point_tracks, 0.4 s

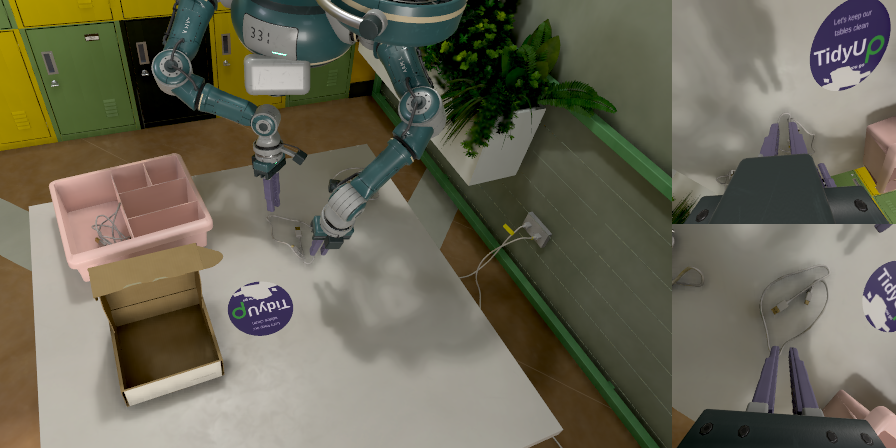R -156 -50 1323, 0 79 61, -45 54 -71, 14. L -39 59 1203, -27 44 86, -95 1 -30, 14. Camera 1762, 10 -68 -72
0: (268.8, 161.5, 1.249)
1: (276.1, 199.6, 1.335)
2: (268.8, 206.6, 1.311)
10: (331.4, 226.3, 1.100)
11: (310.5, 249.3, 1.198)
12: (324.8, 249.0, 1.208)

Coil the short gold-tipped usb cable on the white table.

0: (262.4, 161.6, 1.265)
1: (273.3, 200.8, 1.344)
2: (264.5, 207.2, 1.322)
10: (316.8, 214.0, 1.126)
11: (298.9, 245.9, 1.214)
12: (313.2, 241.0, 1.231)
